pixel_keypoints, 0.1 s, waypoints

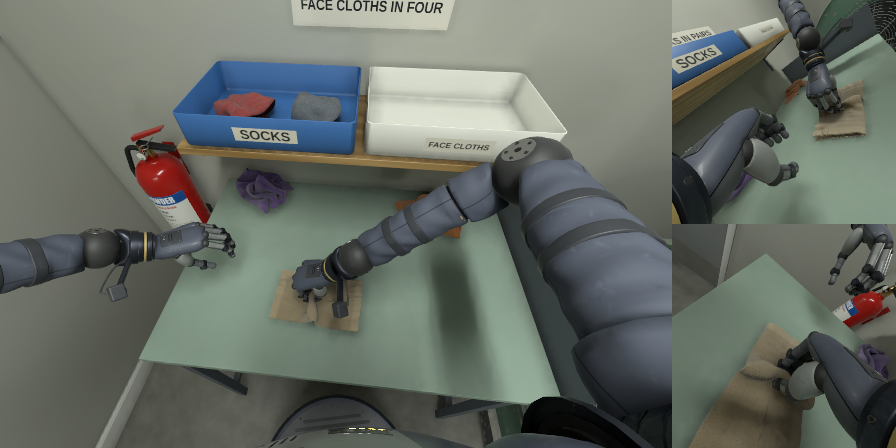R -64 185 694, 0 62 78, -99 -12 9, 4, tips 15 32 125, 22 51 126, 2 52 126, -12 47 122, -27 49 109. L -272 81 643, 39 43 82, -83 55 10, 40, tips 15 -19 124, 21 -74 125, 4 -75 125, -13 -75 122, -28 -77 109. Base. Head -6 52. Camera 1486, 0 -62 -78

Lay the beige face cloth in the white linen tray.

R470570485476605488470604487t505541479i497479489m502488494l500500500 L341521500373561501395539500t500500500i500500500m500500500r500500500l500500500 B500500500 E499500
